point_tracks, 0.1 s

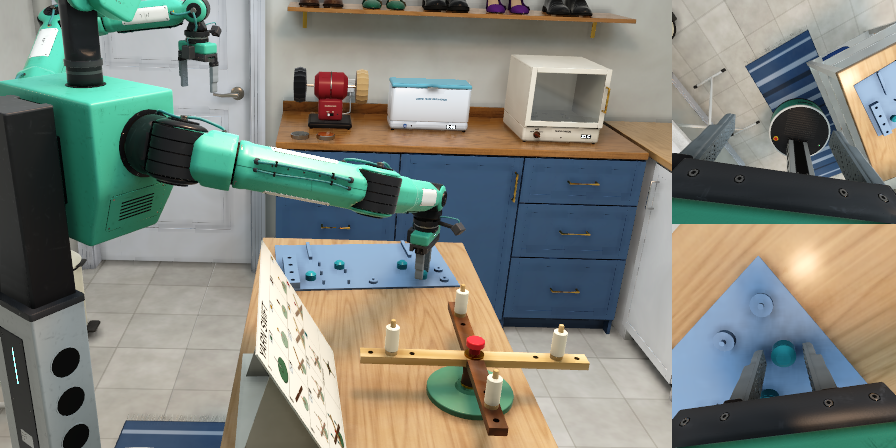R 228 124 1860, -4 93 36, -42 32 -85, 43. L -392 -397 2012, -4 93 37, 80 25 -55, 110. Base. Camera 818, 4 -93 -37
0: (425.0, 227.6, 1.816)
1: (424.9, 265.4, 1.887)
2: (417.4, 274.4, 1.833)
10: (196.2, 41.0, 1.967)
11: (213.8, 87.3, 1.976)
12: (182.3, 80.8, 2.048)
base: (0.000, 0.000, 0.000)

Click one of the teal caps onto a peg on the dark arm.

0: (424.7, 229.2, 1.817)
1: (424.7, 266.9, 1.888)
2: (417.2, 275.9, 1.834)
10: (196.2, 41.0, 1.967)
11: (213.8, 87.3, 1.976)
12: (182.3, 80.8, 2.047)
